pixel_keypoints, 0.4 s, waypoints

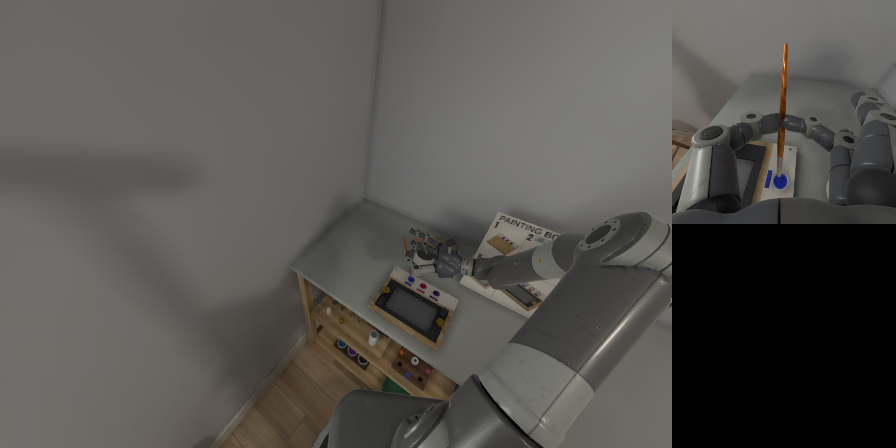R 255 109 853, -84 -13 53, 49 -59 64, 0, tips 0 -15 158, 30 95 176, 0 9 160, -30 96 176. Base. Camera 807, 0 -73 -68

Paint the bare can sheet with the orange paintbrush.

R606553505570544508571541500t500505497i500500500m500491495r500501499 B500500500
